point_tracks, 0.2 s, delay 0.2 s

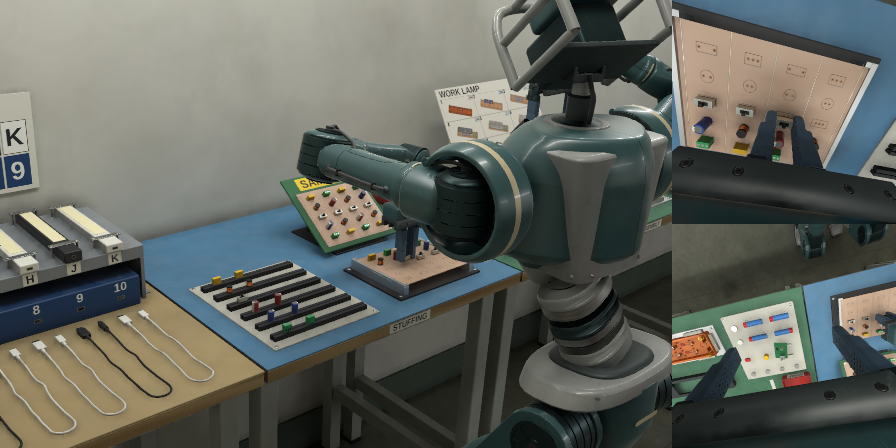R 453 -209 1726, -3 93 37, -77 21 -60, 110. L 148 64 1729, -3 93 36, -77 21 -61, 19. Base. Camera 732, 3 -93 -37
0: (555.7, 68.1, 1.682)
1: (566.5, 120.5, 1.765)
2: (529.0, 128.8, 1.686)
10: (408.4, 200.1, 1.685)
11: (398.2, 255.4, 1.717)
12: (411.3, 251.1, 1.741)
base: (0.000, 0.000, 0.000)

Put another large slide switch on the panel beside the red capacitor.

10: (408.2, 204.2, 1.688)
11: (398.9, 258.9, 1.722)
12: (410.0, 255.3, 1.742)
